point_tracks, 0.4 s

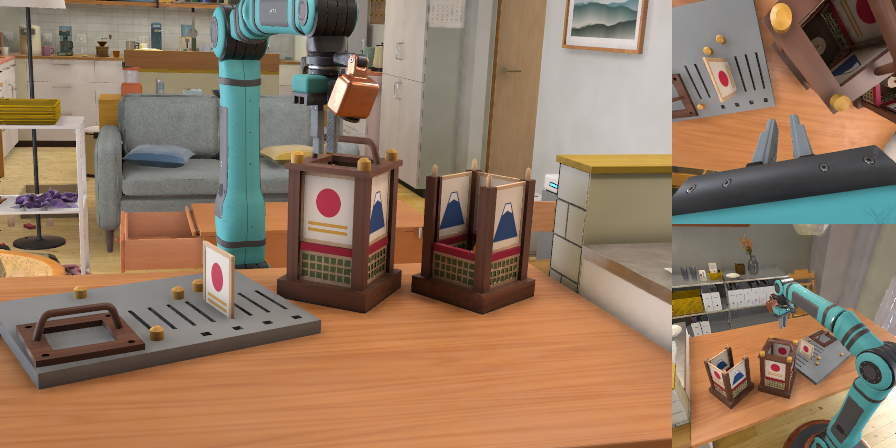R -19 -133 1444, -2 97 24, 80 -12 59, 18. Camera 519, 3 -97 -24
0: (325.7, 74.1, 1.416)
1: (315.1, 145.9, 1.433)
2: (333.1, 144.4, 1.455)

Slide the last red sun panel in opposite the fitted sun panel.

0: (264.9, 109.4, 1.400)
1: (254.1, 181.4, 1.418)
2: (273.7, 179.6, 1.439)
